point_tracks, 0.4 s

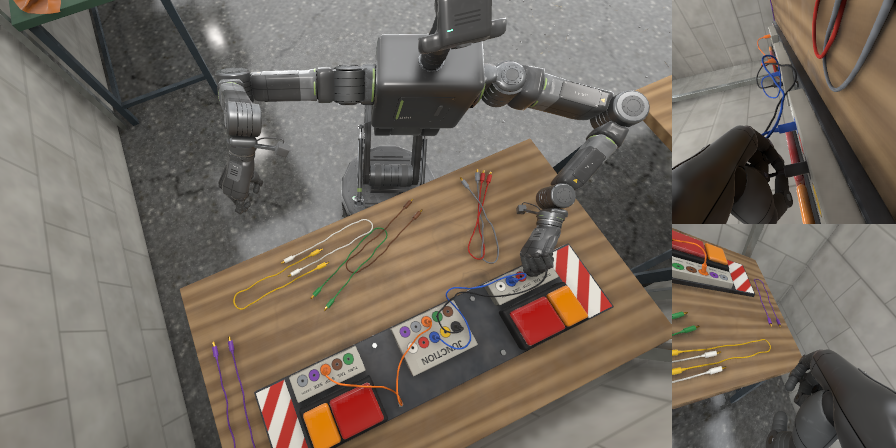R -221 -66 808, 4 31 95, -42 87 -27, 15, tips 17 26 106, 17 68 108, 6 43 74, -10 40 67, -22 39 60. L 578 145 858, 35 93 12, 89 -37 26, 0, tips 16 -43 105, 19 -52 107, 6 -45 62, -10 -43 56, -22 -42 51. Base. Camera 1781, -4 -31 -95
0: (235.7, 177.4, 0.694)
1: (254.8, 192.4, 0.813)
2: (248.4, 203.5, 0.804)
3: (0.017, 0.026, 0.106)
4: (0.017, 0.068, 0.108)
5: (0.006, 0.043, 0.074)
6: (-0.010, 0.040, 0.067)
7: (-0.022, 0.039, 0.060)
10: (529.0, 235.1, 0.843)
11: (542.9, 273.1, 0.861)
12: (537.8, 276.0, 0.856)
13: (0.016, -0.043, 0.105)
14: (0.019, -0.052, 0.107)
15: (0.006, -0.045, 0.062)
16: (-0.010, -0.043, 0.056)
17: (-0.022, -0.042, 0.051)
base: (0.000, 0.000, 0.000)

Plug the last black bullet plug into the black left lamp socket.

0: (235.9, 178.0, 0.696)
1: (254.9, 192.9, 0.814)
2: (248.5, 203.9, 0.805)
4: (0.017, 0.068, 0.107)
7: (-0.021, 0.039, 0.059)
10: (524.5, 234.7, 0.852)
11: (540.2, 271.3, 0.870)
12: (534.5, 274.3, 0.867)
13: (0.022, -0.067, 0.085)
14: (0.026, -0.026, 0.084)
16: (-0.010, -0.042, 0.056)
17: (-0.021, -0.041, 0.051)
